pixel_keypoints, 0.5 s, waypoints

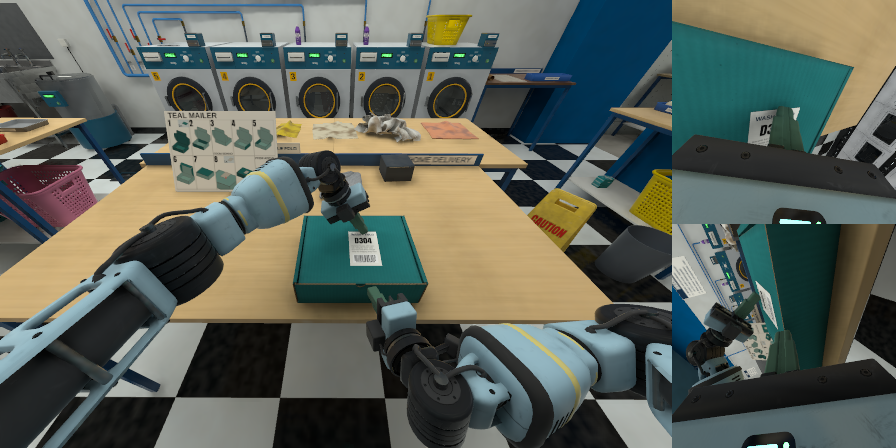R 78 144 462, -22 -36 91, 8 92 38, 0. L 72 13 604, 52 64 56, 85 -38 -36, 0. Base. Head 0 42. Camera 513, 0 -74 -67

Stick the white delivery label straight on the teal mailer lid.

R566674564535601547536615550 L503458508529502507522507507 B500500500
